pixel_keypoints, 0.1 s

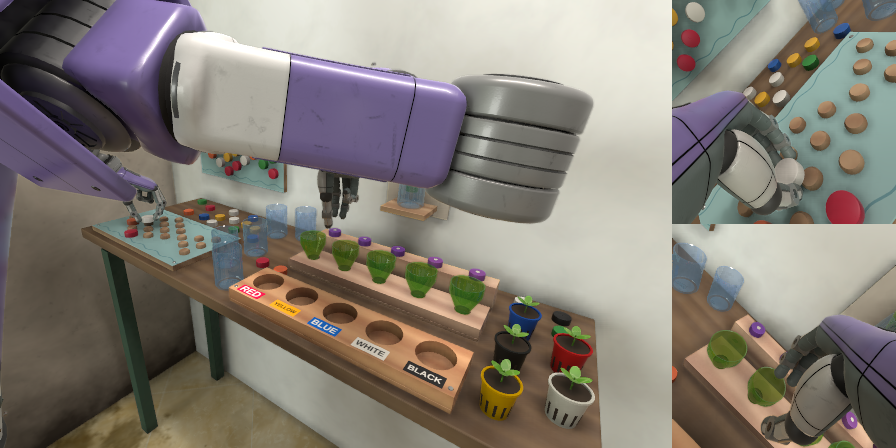R -4 -16 655, -4 93 36, 33 -33 88, 41, tips 15 19 124, 24 75 125, 6 75 125, -10 40 66. L -511 -21 930, -3 92 38, -83 20 -53, 24, tips 15 -28 124, 23 -66 125, 7 -67 125, -10 -43 56. Base. Camera 1189, 4 -93 -36

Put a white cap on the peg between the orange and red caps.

R499392500492493504502480496t500501500i500500500m501500500r500500500 L289422495291489498303487487t501489498i499506499m500506498r500500500 B500500500
